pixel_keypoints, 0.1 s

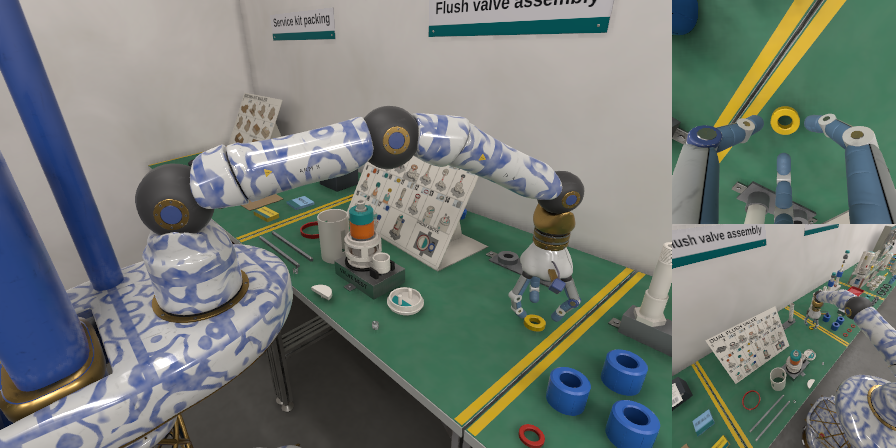R 407 168 819, 7 89 45, -71 -27 65, 53, tips 0 -35 147, 30 18 147, -30 17 147. Base. Camera 593, -8 -89 -45

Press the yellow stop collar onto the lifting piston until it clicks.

R709547500720635498680611503t500500500i500500500m500500500 B500500500
